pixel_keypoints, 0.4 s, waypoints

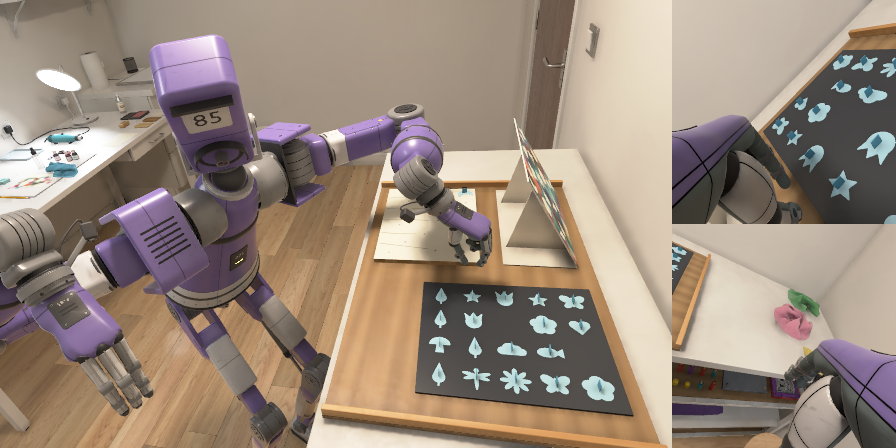R -296 203 617, 12 83 55, 74 29 -61, 96, tips 15 -12 123, 21 106 124, 4 106 125, -13 107 122. L 292 77 955, 23 79 57, -88 -8 46, 8, tips 15 -30 125, 16 -63 126, 7 -43 74, -10 -40 66. Camera 1587, -13 -82 -55

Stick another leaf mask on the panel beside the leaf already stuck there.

R248625499269688500306749500 L638582316631639348650638351t500500500i500500500m500500500r500500500
